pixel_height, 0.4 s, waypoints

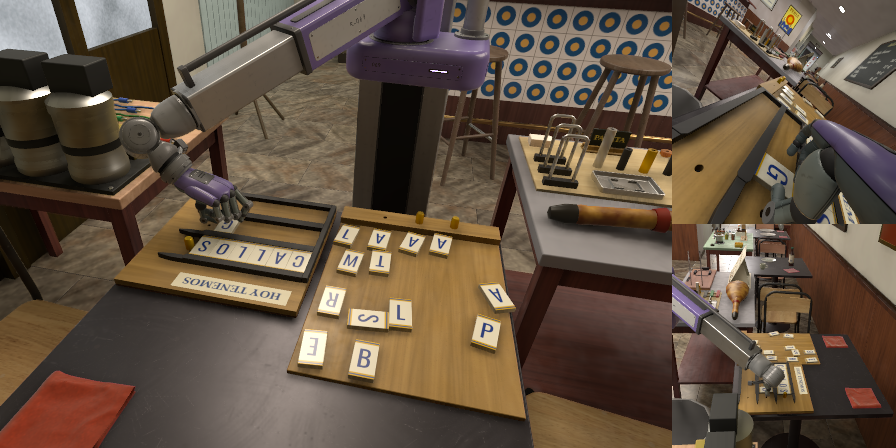R -204 513 735, 19 98 -4, 96 -19 -20, 22, tips 16 19 106, 16 76 106, 6 35 84, -9 31 74, -18 31 67. Base. Camera 545, 2 57 82, 100 -3 0

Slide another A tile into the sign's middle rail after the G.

R296230055501488507499t500500500i500500500m500500502r500501503l500501503 B500500500
